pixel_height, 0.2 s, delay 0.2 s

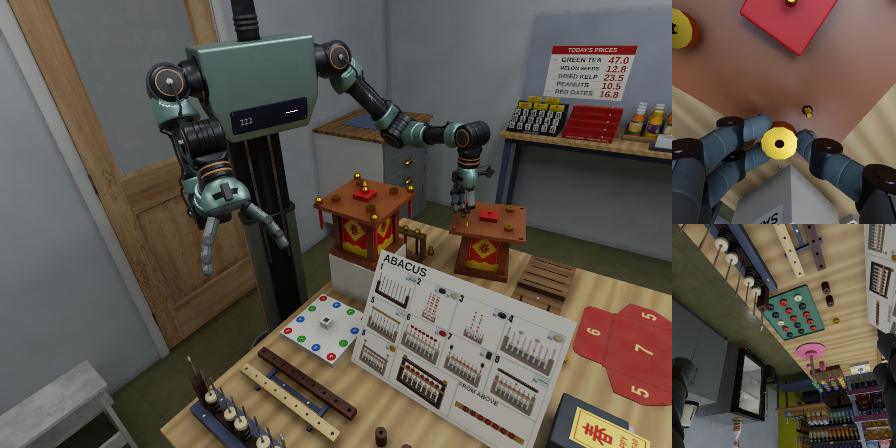R -205 398 575, 28 83 -49, 87 0 50, 126, tips 0 -75 146, 12 74 147, -12 74 147. L 338 576 985, -2 100 1, 13 1 -99, 15, tips 0 15 145, 12 -17 146, -12 -16 146. Base. Camera 795, -4 52 86, 100 8 0

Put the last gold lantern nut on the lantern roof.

R245252398i500500500m500500500 L467214214500485499485t500491496i500508497m500508497 B500500500
